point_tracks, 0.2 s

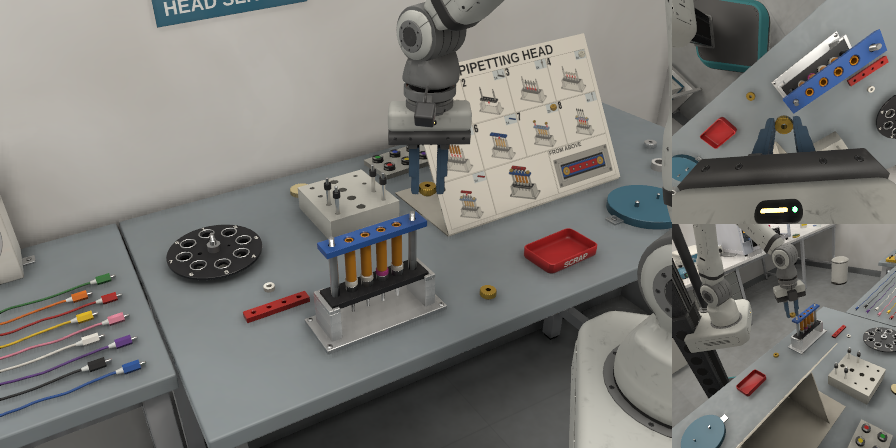R 133 -58 958, 5 85 52, -99 -1 11, 25. Base. Camera 665, -6 -85 -52
0: (428.4, 105.4, 0.895)
1: (442.2, 183.2, 0.955)
2: (411.2, 183.2, 0.960)
base: (0.000, 0.000, 0.000)

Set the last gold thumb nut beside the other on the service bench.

0: (458.1, 119.3, 0.929)
1: (466.7, 195.2, 0.985)
2: (442.4, 191.8, 0.998)
